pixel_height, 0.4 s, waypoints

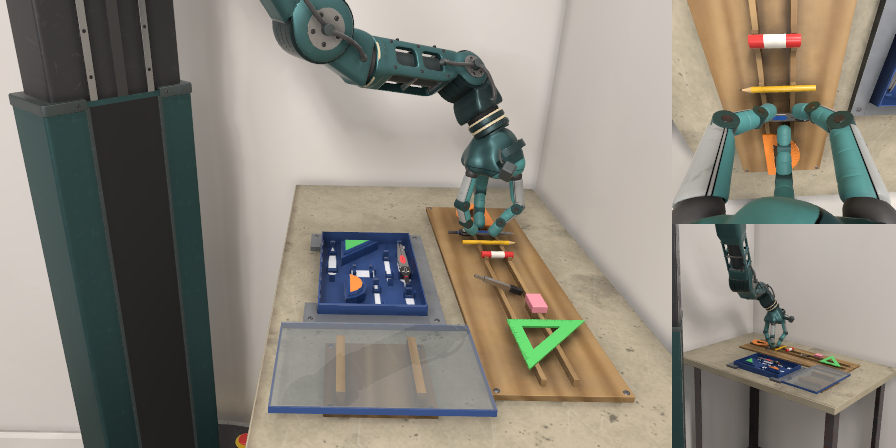R 250 397 889, -3 100 -3, -85 -1 52, 23, tips 0 -19 153, 17 10 153, -17 10 153. Base. Camera 427, 1 41 91, 100 -2 0

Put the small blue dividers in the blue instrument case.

R481226026500500500496t500504500i497498500m503498500
